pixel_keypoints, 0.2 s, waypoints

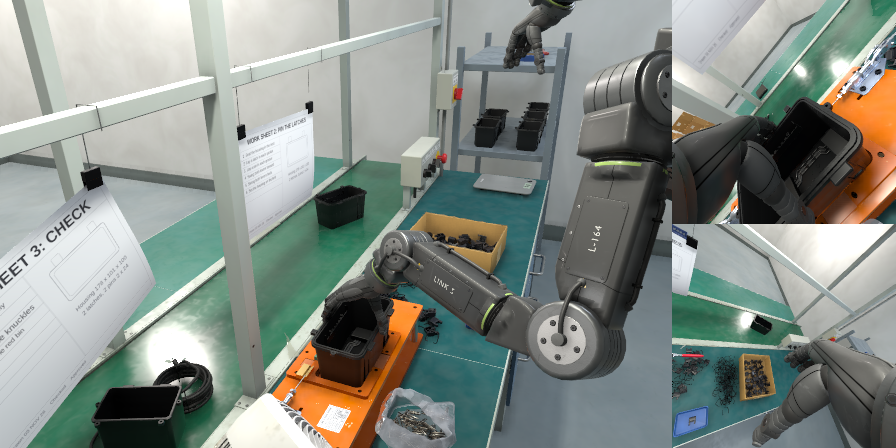R 375 -315 1042, 4 91 41, -36 -38 86, 81, tips 13 -10 103, 18 89 104, 3 90 105, -11 90 102, -24 88 86. L 40 183 975, 0 93 37, 86 20 -48, 81, tips 11 14 101, 17 -100 98, 4 -94 103, -11 -94 101, -23 -90 84. Camera 1502, -3 -91 -41

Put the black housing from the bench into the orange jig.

R692167500703268500669260500 L521558499545655499497633499t503489503i500505503m500505501r501509503l500501501
